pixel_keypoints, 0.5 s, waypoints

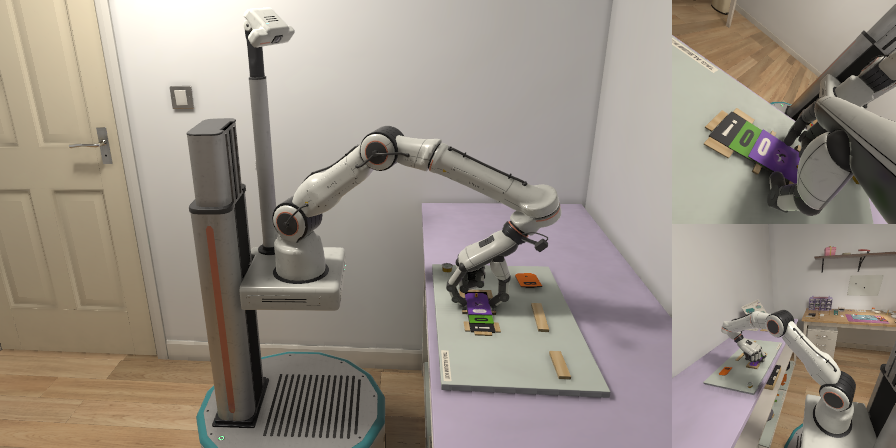R 357 203 1462, 3 93 36, -99 -1 12, 33, tips 22 30 163, 22 103 164, 9 64 89, -15 61 80, -31 59 72. Base. Camera 770, -3 -93 -37

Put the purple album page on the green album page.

R643540494652605494628605494t500498505i500502504m500500500r500500501l500500501
